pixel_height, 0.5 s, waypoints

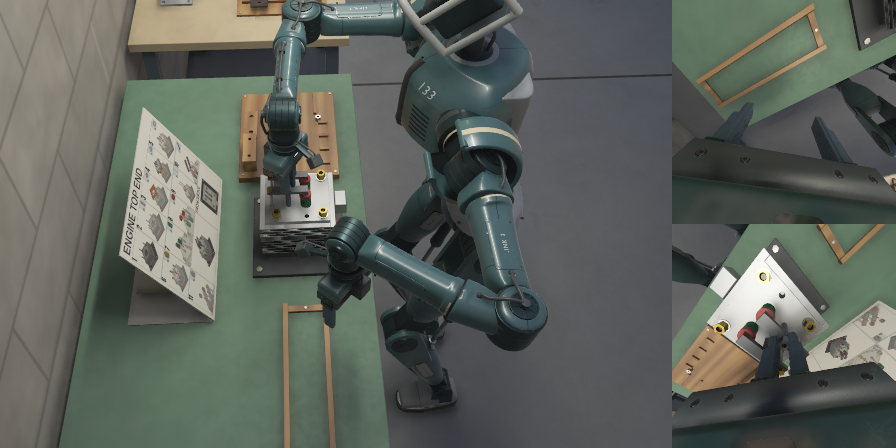R -97 1185 1042, 0 100 0, -47 0 -88, 13. L 26 1170 727, 0 100 1, 61 -1 79, 82. Base. Camera 1382, 1 79 62, 100 -1 0

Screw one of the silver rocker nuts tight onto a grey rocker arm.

R287184197500635500494 L344304211
